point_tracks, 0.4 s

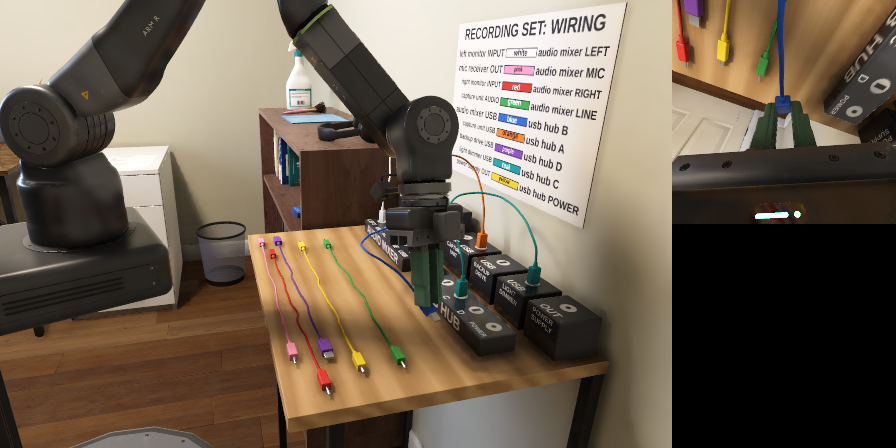R 125 97 627, 5 100 6, 76 -8 65, 15. Base. Camera 1153, 0 -94 -34
0: (424.2, 205.8, 0.620)
1: (419.0, 296.8, 0.616)
2: (435.2, 292.3, 0.639)
base: (0.000, 0.000, 0.000)

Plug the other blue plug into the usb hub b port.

0: (482.9, 212.4, 0.571)
1: (446.0, 288.1, 0.628)
2: (457.1, 285.8, 0.637)
